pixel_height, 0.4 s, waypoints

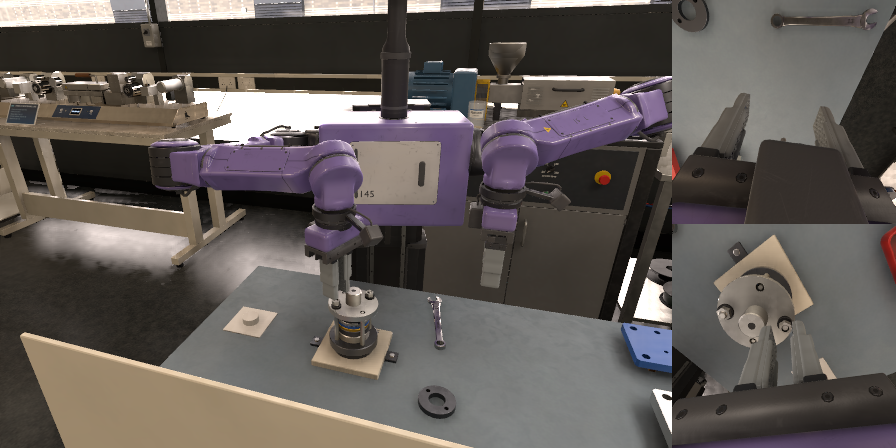R -9 406 631, 0 100 0, -66 0 -76, 19. L 261 386 650, 0 100 0, 33 0 94, 70. Base. Camera 557, -1 41 91, 100 2 0

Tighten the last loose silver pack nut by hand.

R335294135501399500500 L490267171499499500500 B500500500
